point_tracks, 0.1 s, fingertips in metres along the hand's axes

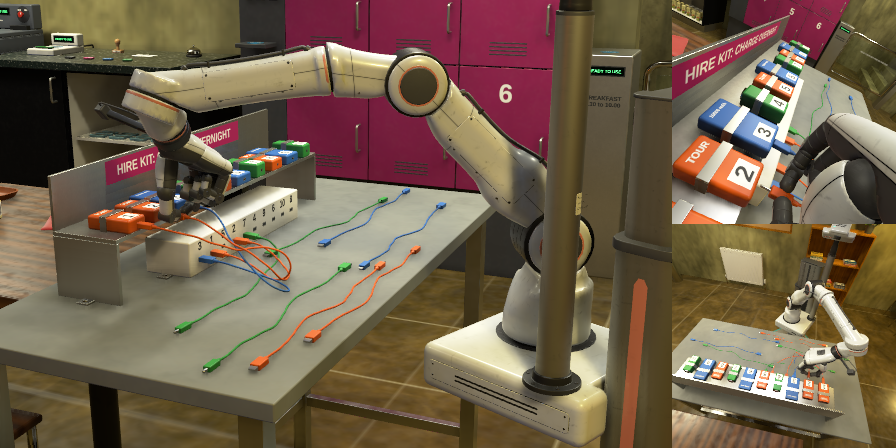R -281 -6 1677, -15 92 37, 46 -27 85, 0, tips 25 52 154, 26 81 157, 9 64 88, -14 62 79, -31 60 71. Base. Camera 1401, 0 -96 -28
0: (185.5, 156.9, 1.632)
1: (176.3, 221.0, 1.668)
2: (183.0, 218.0, 1.685)
3 thumb: (0.025, 0.052, 0.154)
4 index: (0.026, 0.081, 0.157)
5 middle: (0.009, 0.064, 0.088)
6 ring: (-0.014, 0.062, 0.079)
7 little: (-0.031, 0.060, 0.071)
base: (0.000, 0.000, 0.000)

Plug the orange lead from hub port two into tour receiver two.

0: (183.6, 156.2, 1.634)
1: (174.3, 220.2, 1.670)
2: (181.1, 217.3, 1.687)
3 thumb: (0.028, 0.070, 0.145)
4 index: (0.030, 0.063, 0.147)
5 middle: (0.009, 0.064, 0.089)
6 ring: (-0.014, 0.061, 0.079)
7 little: (-0.030, 0.060, 0.072)
